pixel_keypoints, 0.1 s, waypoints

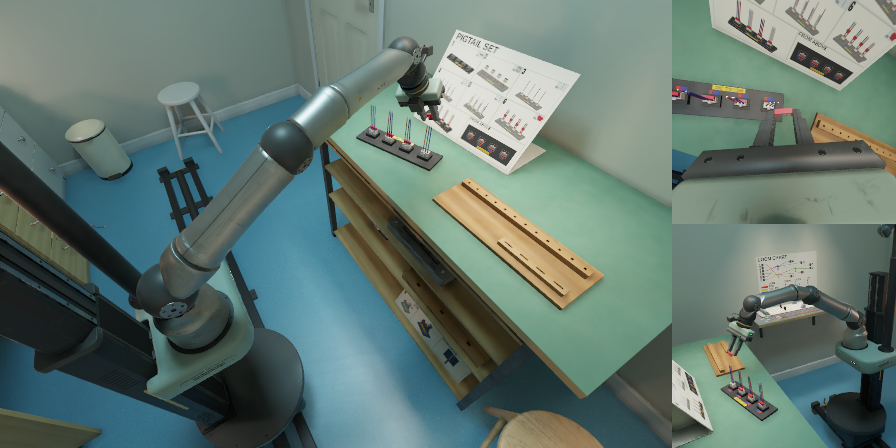R 264 -305 892, 51 33 80, 80 18 -58, 24. Base. Camera 697, -8 -63 -77

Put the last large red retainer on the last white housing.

R582301515590337511596339528 B500501500
